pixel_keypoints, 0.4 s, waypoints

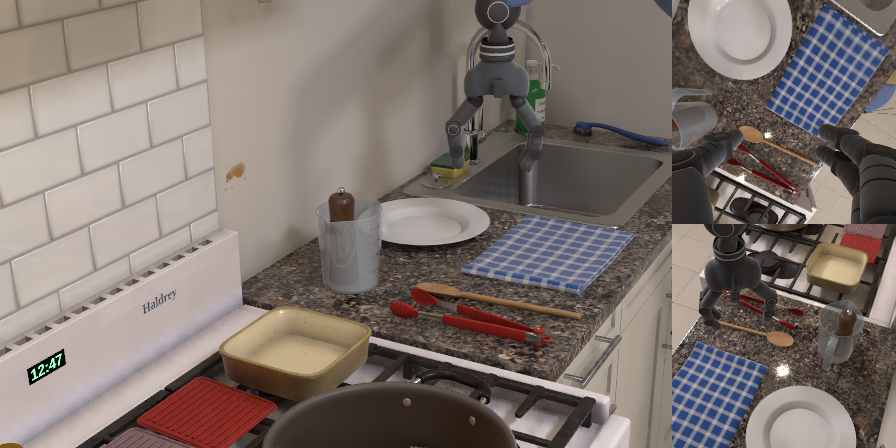R 282 -118 1836, 4 93 37, 100 -1 -8, 97, tips 0 -65 177, 15 54 178, -15 54 178. Camera 789, -3 -93 -36

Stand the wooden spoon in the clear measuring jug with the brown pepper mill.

R655320489631422481675415496t500516500i500479483m500479483
